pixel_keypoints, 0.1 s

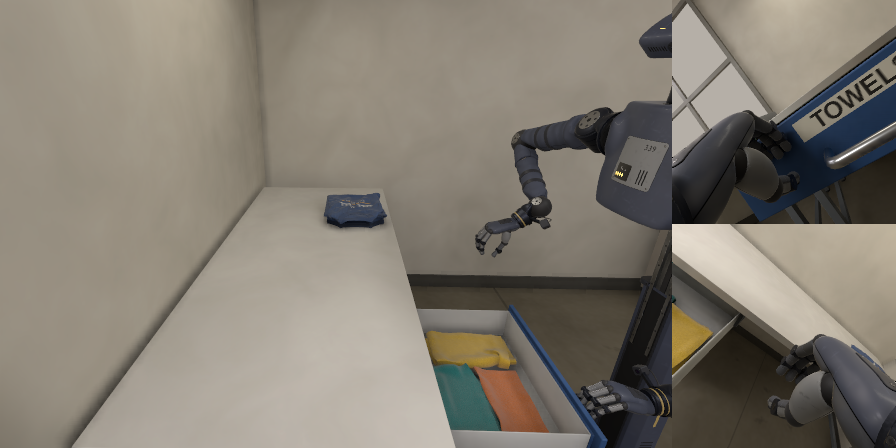R 532 98 1307, -24 89 38, -97 -24 -6, 28, tips 15 25 124, 21 69 125, 4 68 125, -12 69 122, -28 71 109. L 607 454 919, -75 61 27, 67 70 26, 27, tips 15 -25 124, 21 -69 125, 4 -66 125, -12 -69 122, -27 -71 110. Base. Camera 1487, 0 -93 -38

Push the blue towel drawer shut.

R664494500658544500642538500t500500500i500500500m500500500r499499501l500500500 L784738500743783502732765500t500501500m500497501r500500500l500500500 B500500500
